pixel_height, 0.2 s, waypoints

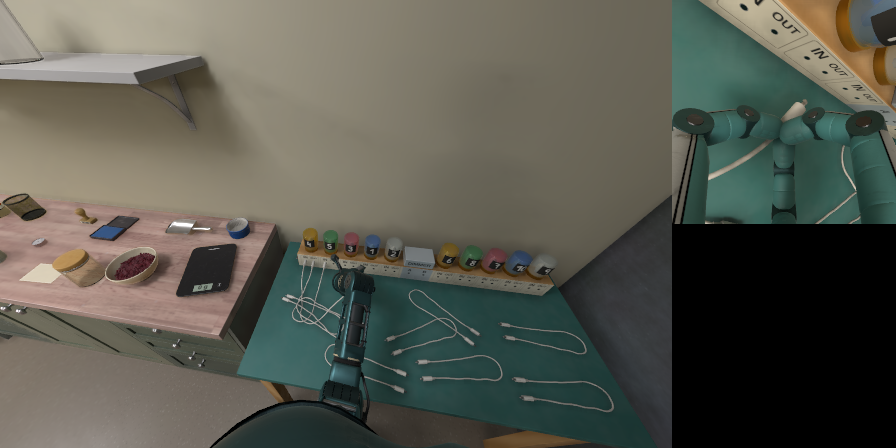R 83 727 479, 38 74 55, 93 -31 -21, 1, tips 0 -10 137, 4 3 134, -10 6 137. Base. Head -23 43. Camera 801, 0 68 73, 100 0 0

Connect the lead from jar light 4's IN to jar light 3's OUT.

R353276058506465496503t500516487i484491485m520489481 B500500500 E501500
